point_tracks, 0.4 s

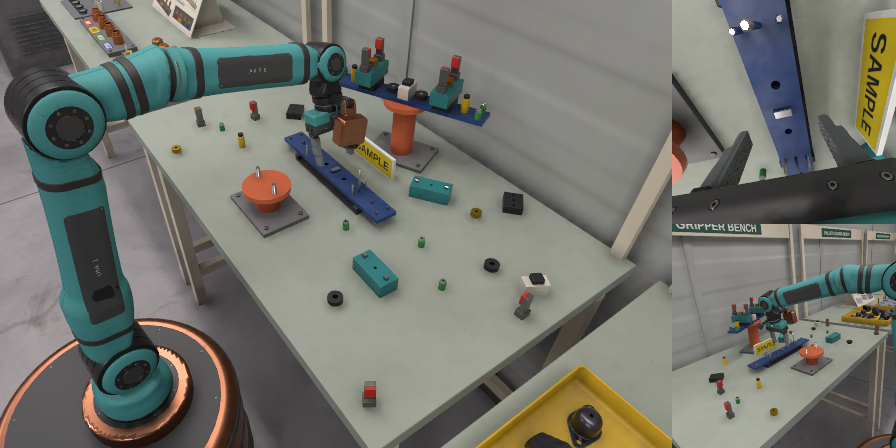R -3 -167 1236, 12 84 53, 82 -38 42, 78. Base. Camera 787, 0 -74 -67
0: (327.5, 106.5, 1.172)
1: (317.0, 160.7, 1.215)
2: (350.3, 147.5, 1.256)
base: (0.000, 0.000, 0.000)

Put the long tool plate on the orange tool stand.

0: (327.8, 122.1, 1.199)
1: (317.5, 174.6, 1.243)
2: (350.1, 161.2, 1.283)
